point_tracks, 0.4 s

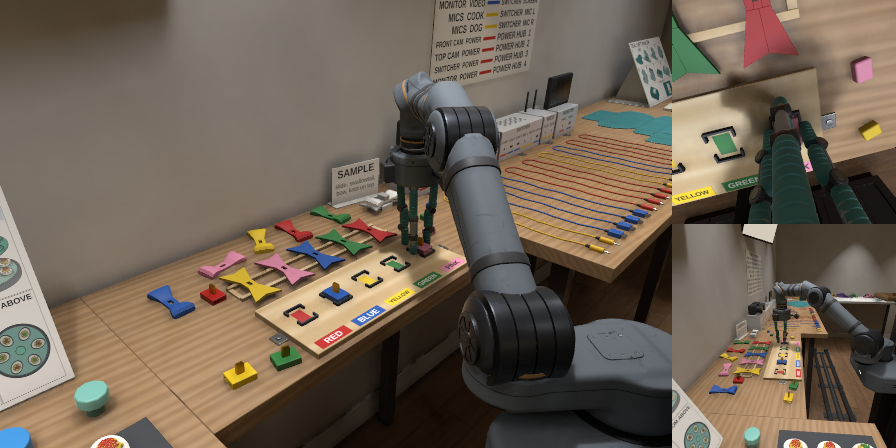R 163 37 1086, 5 90 43, 26 -43 87, 35. Base. Camera 1383, 0 -91 -43
0: (415.1, 186.8, 1.034)
1: (412.3, 247.0, 1.062)
2: (415.6, 234.7, 1.109)
base: (0.000, 0.000, 0.000)

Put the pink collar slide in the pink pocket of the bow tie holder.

0: (418.8, 187.1, 1.035)
1: (413.3, 246.8, 1.064)
2: (416.4, 235.9, 1.108)
